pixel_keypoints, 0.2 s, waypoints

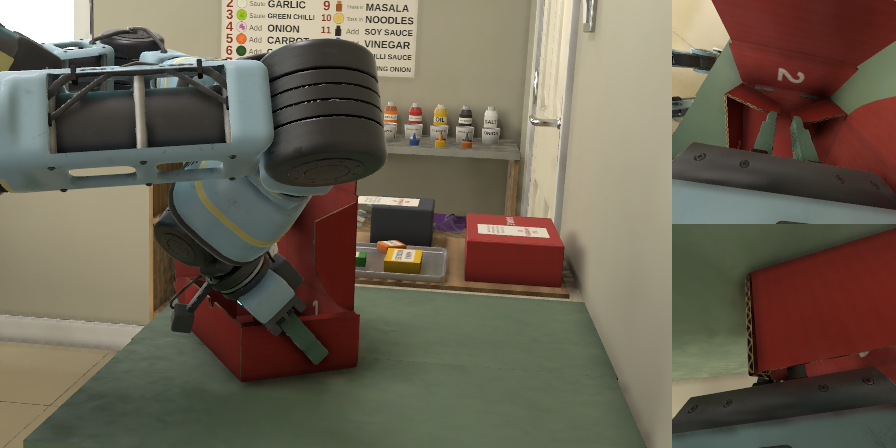R -27 144 1080, 58 70 43, -41 -21 89, 9. L -122 74 1236, -3 98 20, 93 -5 37, 21. Base. Camera 1192, 4 -98 -20

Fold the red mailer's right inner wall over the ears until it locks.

R413599502481708502473697499 L409460503423591504390594502 B500500500
